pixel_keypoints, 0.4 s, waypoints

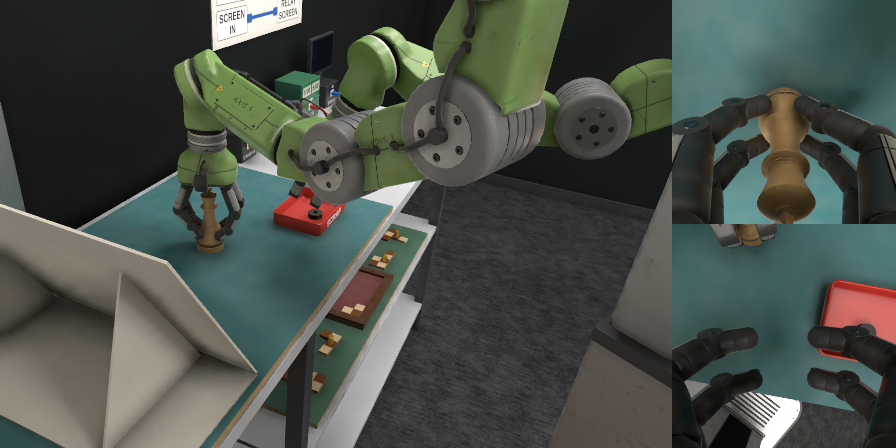R -48 -51 943, -44 74 51, 19 -48 86, 34, tips 18 -25 131, 18 25 131, -18 25 131, -18 -25 130. L -215 6 961, -8 87 49, -100 -6 -7, 16, tips 19 15 145, 18 -17 146, -18 -19 146, -18 20 146. Base. Camera 1352, 7 -86 -50

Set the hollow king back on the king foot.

R502366501467465498475442503t500500500i500500499m500501500r500500500 L373410502372502510378510494t499492497i500517493m500518493r500481493 B500500500
